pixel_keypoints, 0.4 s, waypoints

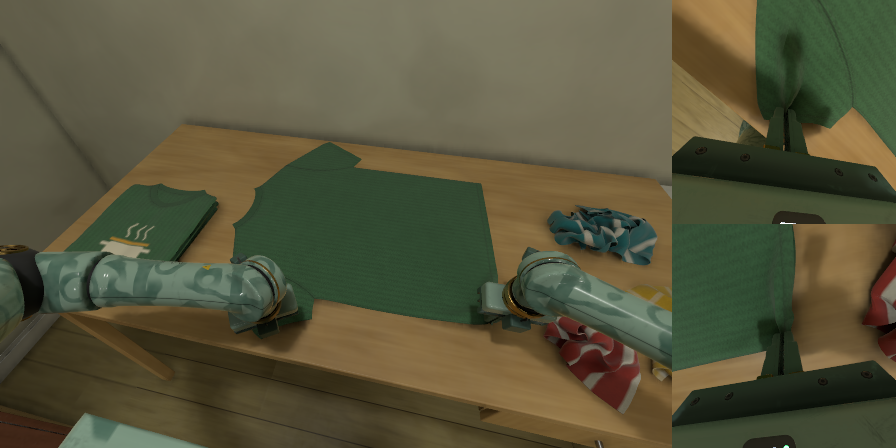R 320 189 602, 5 50 87, 98 16 -15, 3. L -133 196 594, -8 51 86, 94 -25 23, 4. Base. Head 12 48. Camera 1409, 0 -67 -74

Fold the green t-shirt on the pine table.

R687604477652628480661630482 L425610478439633482425640479 B500500500 E501500
